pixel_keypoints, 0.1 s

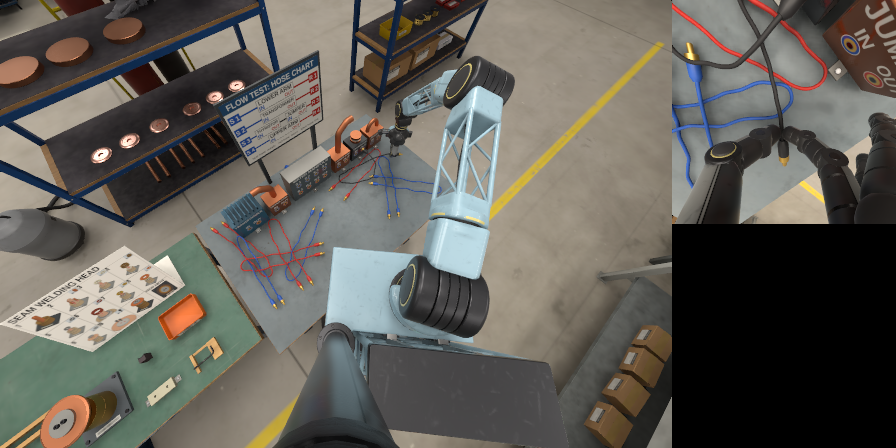R 310 -400 1239, 0 37 93, 11 -92 37, 1, tips 0 -16 177, 30 113 166, 0 8 179, -30 113 166. Base. Head 5 68. Camera 1056, 0 -38 -92

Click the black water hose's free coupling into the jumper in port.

R560366497555391499555390495t500524488i500492505m500466480r500492505 B500500500 E499500
